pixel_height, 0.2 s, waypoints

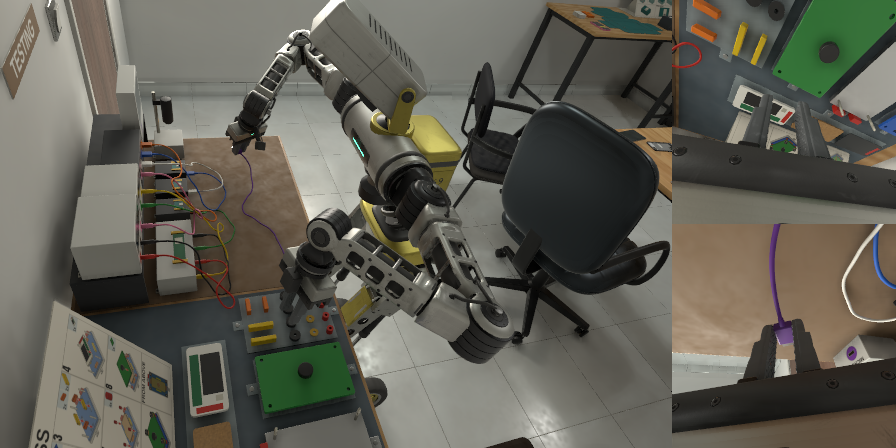R -174 836 1165, -26 93 26, -71 0 -70, 19. L 25 722 503, -22 97 -14, 54 0 -84, 26. Base. Camera 902, 11 69 72, 99 -15 0

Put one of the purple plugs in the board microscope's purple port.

R225140056501446500481 L290310179500500500500 B500500500
